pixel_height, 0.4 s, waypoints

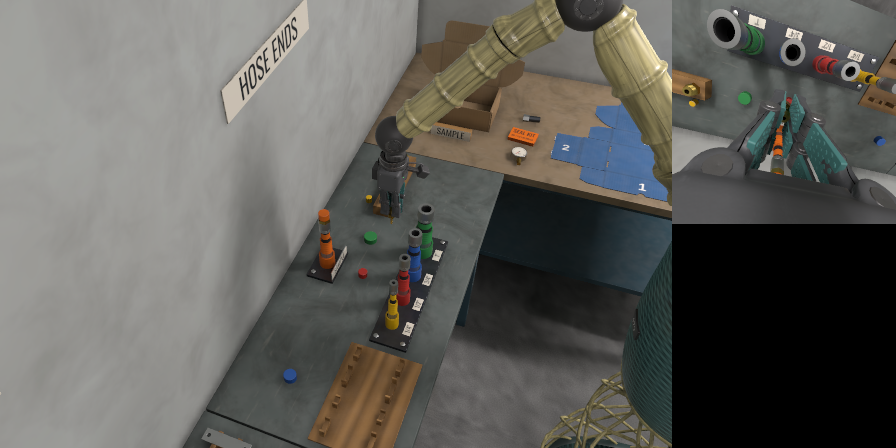R 97 1127 1138, 0 100 0, -39 0 -92, 9. Base. Camera 1388, -3 72 69, 100 4 0

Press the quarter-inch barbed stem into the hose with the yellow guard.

R390250275499500500491
